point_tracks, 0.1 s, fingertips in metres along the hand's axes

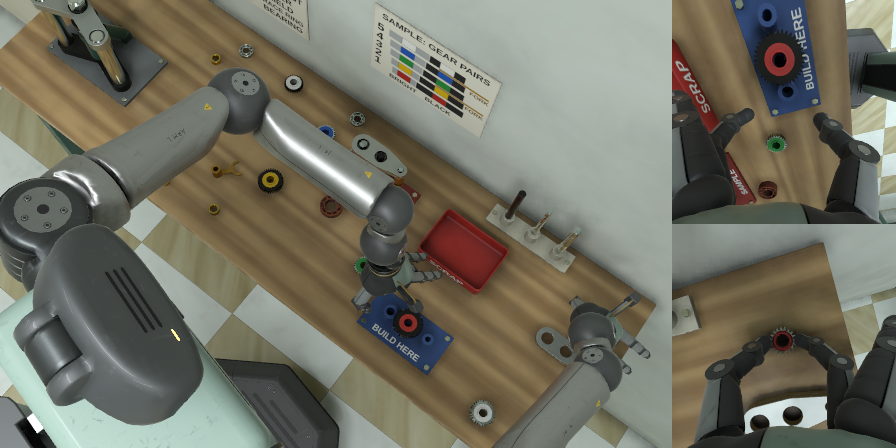R 506 187 1452, 36 1 93, 64 72 -26, 24, tips 0 -23 145, 23 103 129, 0 18 147, -23 103 129. L 95 133 1407, 8 45 89, -84 50 -18, 69, tips 0 44 145, 23 -100 131, 0 -43 147, -23 -100 131. Base. Camera 1448, 0 -34 -94
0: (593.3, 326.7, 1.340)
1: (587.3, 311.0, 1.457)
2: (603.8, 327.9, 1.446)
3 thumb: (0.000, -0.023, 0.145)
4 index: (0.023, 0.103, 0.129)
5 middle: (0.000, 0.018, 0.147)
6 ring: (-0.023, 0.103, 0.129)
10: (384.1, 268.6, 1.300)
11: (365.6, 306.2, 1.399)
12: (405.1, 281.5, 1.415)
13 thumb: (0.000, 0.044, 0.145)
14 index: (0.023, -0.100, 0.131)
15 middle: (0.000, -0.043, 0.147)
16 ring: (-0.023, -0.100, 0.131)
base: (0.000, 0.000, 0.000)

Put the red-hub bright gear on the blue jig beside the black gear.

0: (592.5, 325.4, 1.333)
1: (589.7, 313.1, 1.449)
2: (599.7, 323.3, 1.442)
3 thumb: (0.000, -0.010, 0.140)
4 index: (0.023, 0.096, 0.134)
5 middle: (0.000, -0.003, 0.138)
6 ring: (-0.023, 0.096, 0.134)
10: (360.9, 244.0, 1.317)
11: (346.4, 285.8, 1.412)
12: (385.1, 259.8, 1.430)
13 thumb: (0.000, 0.046, 0.145)
14 index: (0.023, -0.103, 0.129)
16 ring: (-0.023, -0.103, 0.129)
